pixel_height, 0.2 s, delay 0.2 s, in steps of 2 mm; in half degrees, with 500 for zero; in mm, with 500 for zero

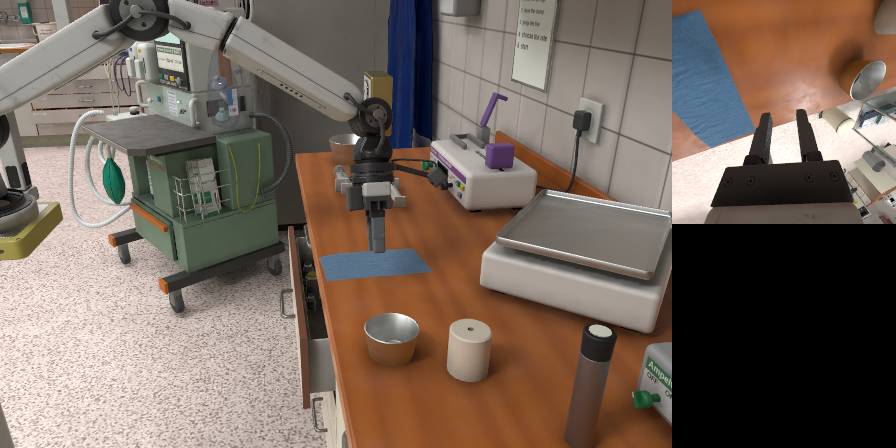R 56 356 756, 4 94 -33, 12 -33 -94, 28. Camera 1337, -1 39 92, 100 2 0

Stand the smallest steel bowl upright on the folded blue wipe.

R383272491515503501500
